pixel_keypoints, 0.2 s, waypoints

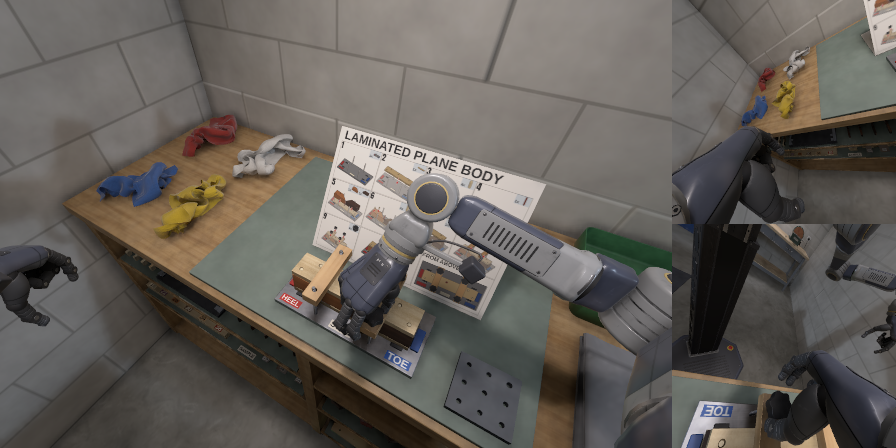R 55 162 541, 0 69 72, -81 43 -41, 53, tips 16 10 124, 24 79 125, 6 79 125, -10 40 66, -21 39 60. L -459 118 524, 0 70 72, 0 72 -70, 44, tips 15 -6 124, 15 -87 125, 6 -44 74, -10 -40 66, -21 -39 59. Base. Head 0 46. Camera 641, 0 -69 -72

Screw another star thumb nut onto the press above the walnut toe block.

R538595477544639475518668485t501509500r500500499l500500498 L167537500209634497234579504i500500500m500500500r500500500l500500500 B500500501 E499501
